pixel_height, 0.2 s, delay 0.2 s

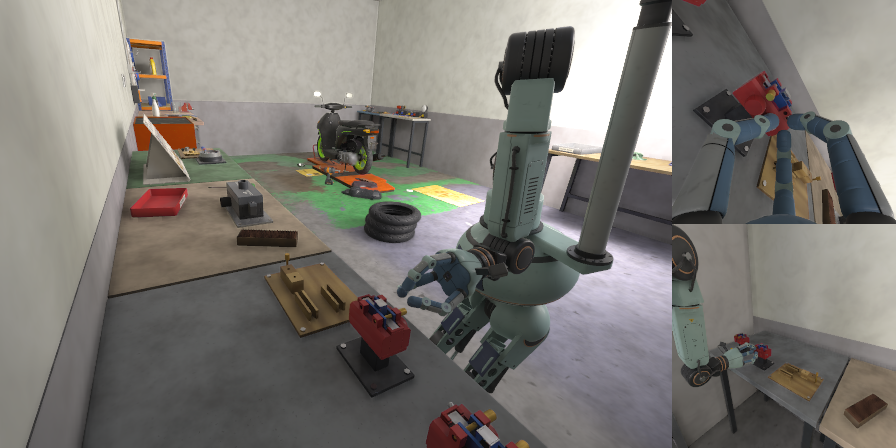R 138 313 465, -88 10 -47, -46 -49 74, 12, tips 0 -15 145, 12 6 145, -12 7 145. Base. Camera 428, 2 38 92, 100 -4 0

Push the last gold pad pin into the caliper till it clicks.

R375265129511502456514t500494501i506504502m494504502 B500500500
